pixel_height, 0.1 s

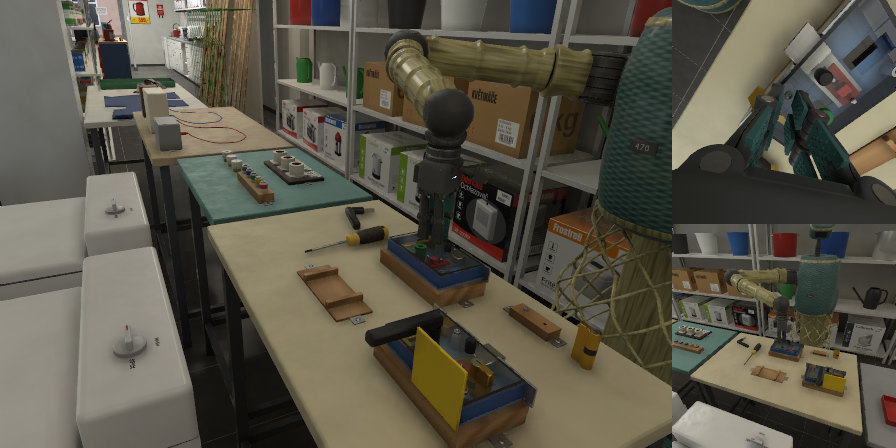R 202 372 832, 0 100 2, -62 1 -78, 13. Camera 452, 1 40 92, 100 -2 0

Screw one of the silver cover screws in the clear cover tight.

R432230079500482500500
